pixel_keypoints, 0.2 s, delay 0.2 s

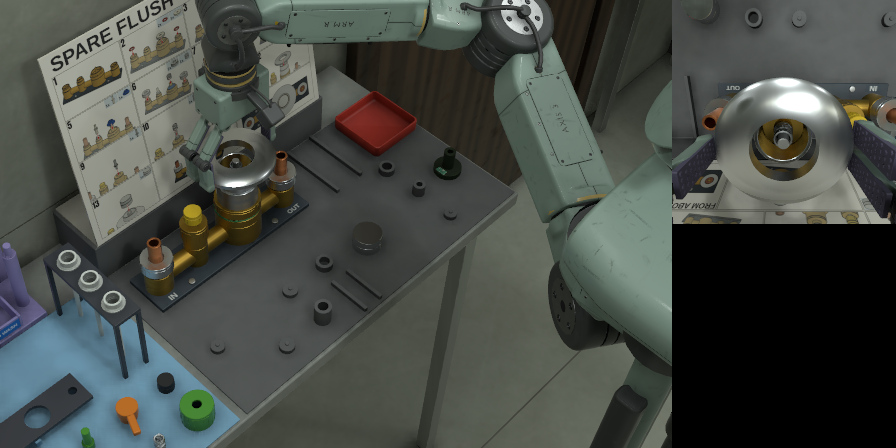R -135 -90 1501, -3 65 76, -70 53 -48, 108. Camera 1246, 4 -65 -76

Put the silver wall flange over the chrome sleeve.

R397322515433385512366452515
